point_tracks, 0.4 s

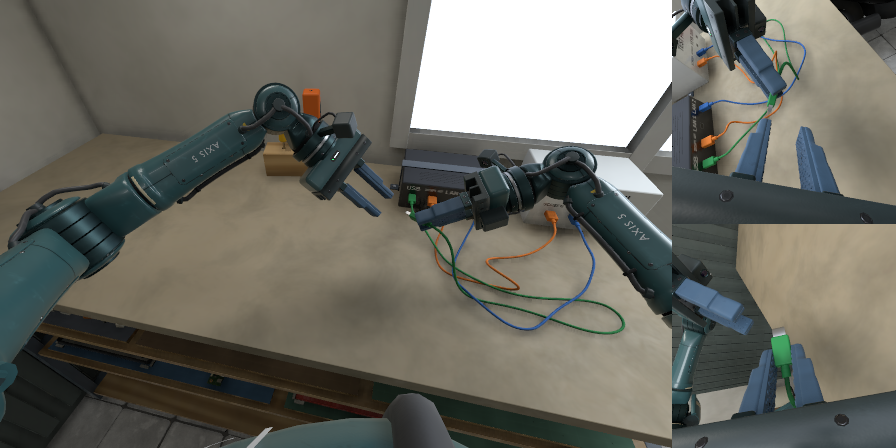R 146 -6 504, -90 33 28, 40 38 83, 16. L 69 -37 497, 74 59 33, -57 81 -15, 26. Base. Head 13 42. Camera 485, 0 -74 -67
0: (500.5, 193.8, 0.469)
1: (421.9, 215.1, 0.489)
2: (425.4, 223.6, 0.519)
10: (322.1, 151.2, 0.458)
11: (369.7, 211.5, 0.494)
12: (385.3, 188.9, 0.501)
base: (0.000, 0.000, 0.000)
head: (0.220, 0.733)

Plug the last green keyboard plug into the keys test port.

0: (563.0, 185.4, 0.442)
1: (475.8, 211.0, 0.500)
2: (479.4, 215.1, 0.515)
10: (297.5, 122.6, 0.436)
11: (347.7, 189.9, 0.471)
12: (367.2, 162.9, 0.479)
